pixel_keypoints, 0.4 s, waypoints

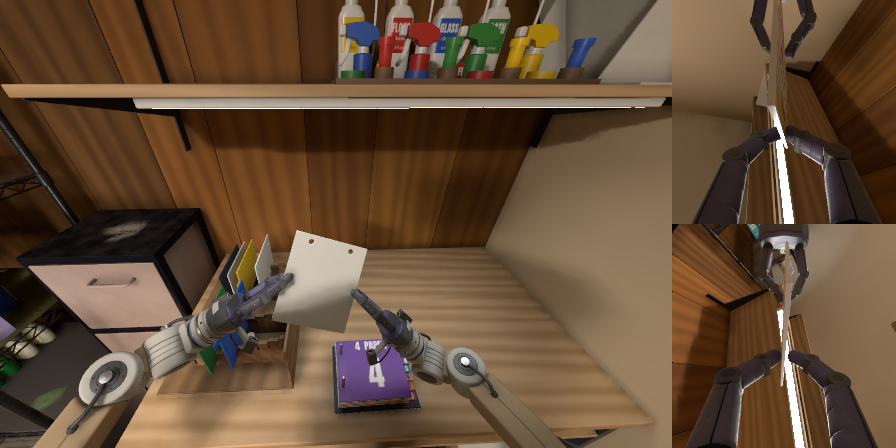R 40 139 449, -70 -69 -18, 20 5 -98, 7, tips 0 -11 146, 0 12 147. L -94 102 423, 85 -52 10, -16 -7 99, 0, tips 0 7 145, 0 -7 146. Base. Head -2 32. Camera 1502, 0 -85 -53

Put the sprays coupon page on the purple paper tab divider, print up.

R556655501517598493520604507t500513494i500481492 L393632497450576499449581499t500474484i500539471 B500500500 E501500
